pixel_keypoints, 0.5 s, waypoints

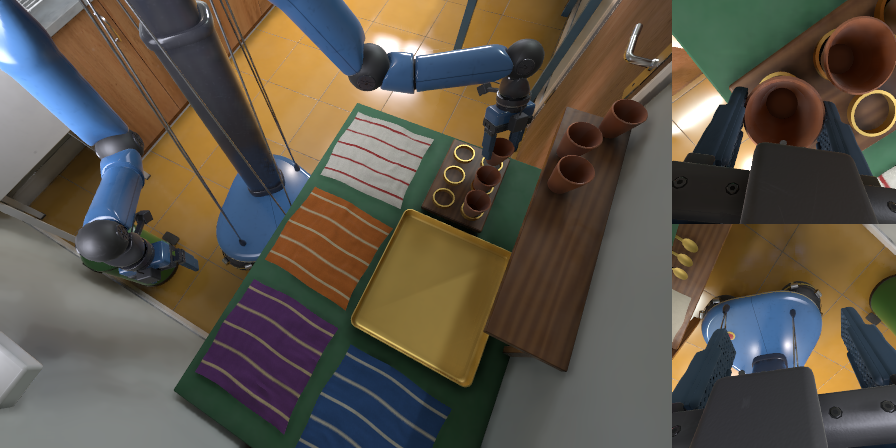R -395 114 761, 8 38 92, -96 28 -3, 94. L 424 -193 812, 17 66 73, -95 30 -4, 61. Base. Camera 796, -8 -38 -92

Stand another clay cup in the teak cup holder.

R306548500 L669329516646398515672386514 B500500500
